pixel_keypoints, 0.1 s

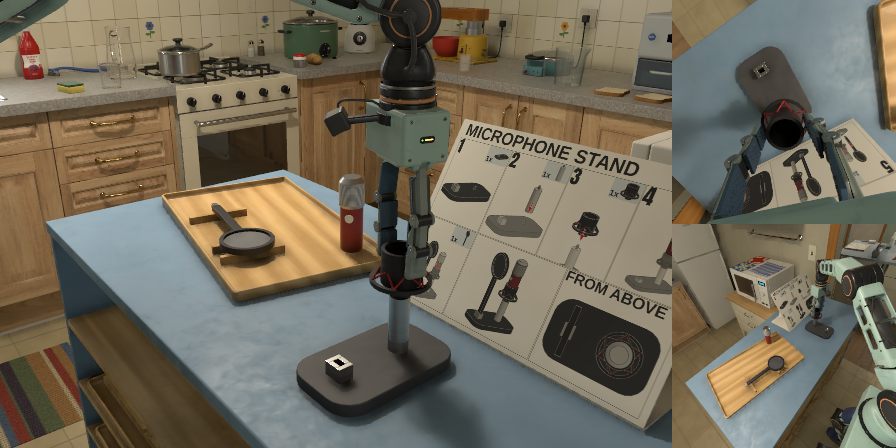R 81 33 794, 0 93 37, -40 -34 85, 62. Base. Camera 490, 0 -93 -37

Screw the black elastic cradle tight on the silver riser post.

R567399500592550516536526486 B500500500
